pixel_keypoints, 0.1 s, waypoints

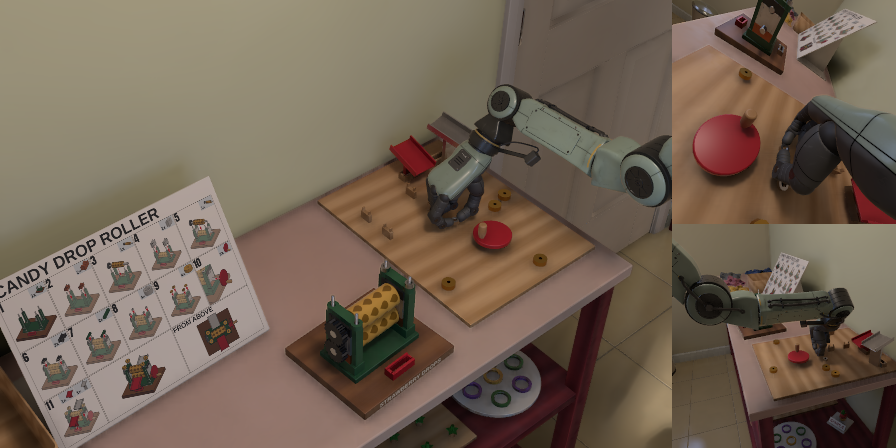R 233 -2 2045, 0 75 66, -88 31 -35, 2, tips 22 40 128, 24 69 130, 8 52 80, -13 49 72. Base. Camera 1358, 0 -75 -66

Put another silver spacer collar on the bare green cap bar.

R619424496618493495611497496t501510496i502489495m500500499r500500499 B501500500
